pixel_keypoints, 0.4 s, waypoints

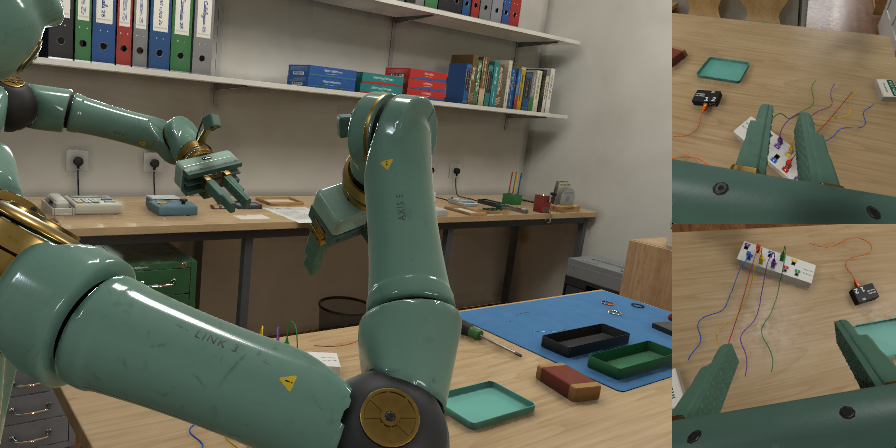R 12 32 782, -21 56 80, 84 -32 44, 84. L -171 -37 1111, 62 58 -52, -75 26 -61, 20. Camera 464, 10 -98 -19

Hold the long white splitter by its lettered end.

R530429686482555620520510650 L392400514389468507412468497
